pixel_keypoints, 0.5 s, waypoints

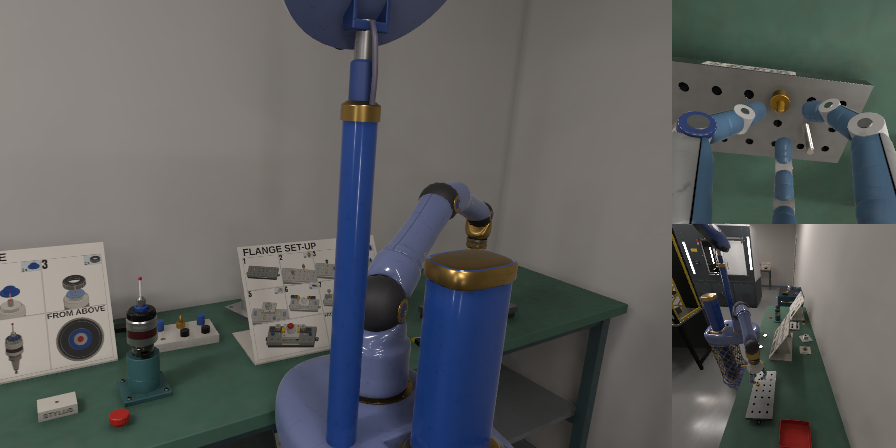R 410 213 1527, -4 97 24, -99 0 -15, 38, tips 0 -27 147, 23 14 147, -23 13 146. Base. Camera 641, 5 -97 -23

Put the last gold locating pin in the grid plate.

R588540445596599447574599447t500500500i501500500m500500500
